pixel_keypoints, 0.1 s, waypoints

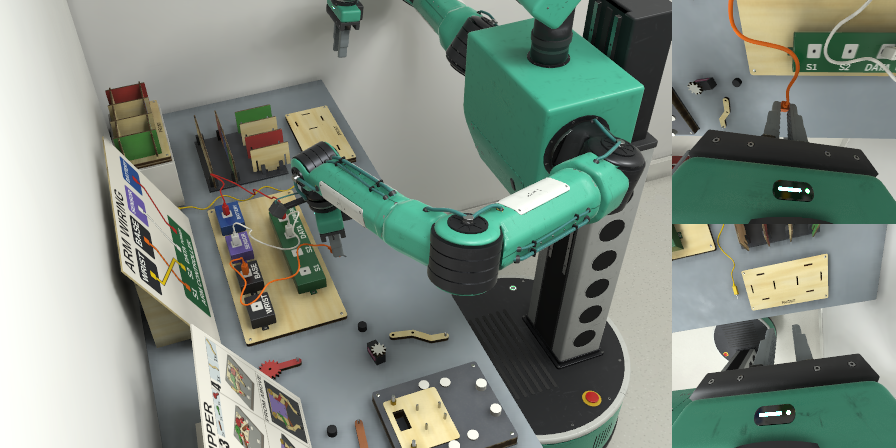R 10 -424 1792, -7 77 63, -31 -62 72, 25. L 2 46 1464, 17 72 67, -13 -66 74, 11. Base. Camera 1143, -6 -74 -67

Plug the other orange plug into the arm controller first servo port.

R507167500506244500500232500 L491457514477519507478530513 B501500500
